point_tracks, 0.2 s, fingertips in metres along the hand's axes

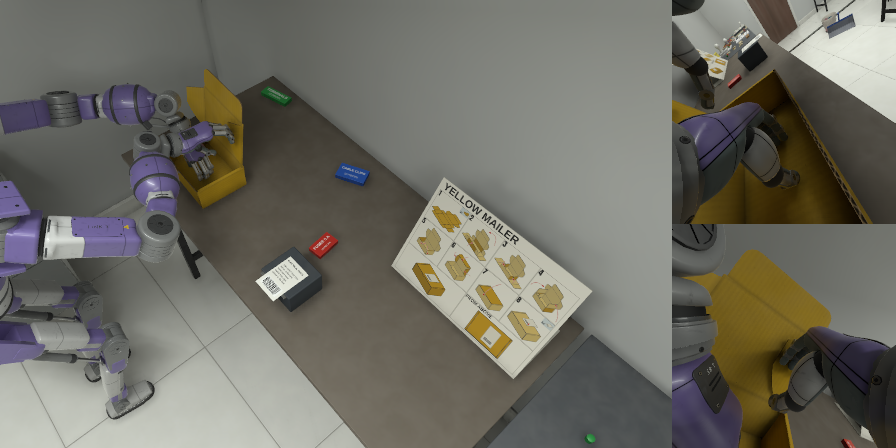R -340 -235 1502, 48 23 85, 69 -69 -20, 50, tips 15 14 124, 21 79 126, 3 80 125, -12 79 122. L -440 -169 1612, -3 56 83, -65 -64 41, 51, tips 15 -14 124, 21 -79 125, 4 -79 125, -13 -80 122. Base. Camera 2026, 0 -59 -81
0: (189.4, 126.8, 1.400)
1: (211.1, 151.4, 1.509)
2: (226.7, 134.1, 1.495)
3 thumb: (0.015, 0.014, 0.124)
4 index: (0.021, 0.079, 0.126)
5 middle: (0.003, 0.080, 0.125)
6 ring: (-0.012, 0.079, 0.122)
10: (186.8, 142.9, 1.513)
11: (189.0, 162.5, 1.627)
12: (201.0, 176.0, 1.598)
13 thumb: (0.015, -0.014, 0.124)
14 index: (0.021, -0.079, 0.125)
15 middle: (0.004, -0.079, 0.125)
16 ring: (-0.013, -0.080, 0.122)
base: (0.000, 0.000, 0.000)

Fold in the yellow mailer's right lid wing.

0: (178.9, 130.2, 1.387)
1: (200.1, 155.5, 1.496)
2: (216.2, 137.6, 1.485)
3 thumb: (0.015, 0.015, 0.124)
4 index: (0.021, 0.083, 0.126)
6 ring: (-0.012, 0.080, 0.122)
10: (187.5, 145.7, 1.520)
11: (188.6, 164.0, 1.635)
12: (201.2, 178.3, 1.607)
14 index: (0.021, -0.085, 0.126)
15 middle: (0.005, -0.080, 0.126)
16 ring: (-0.012, -0.080, 0.122)
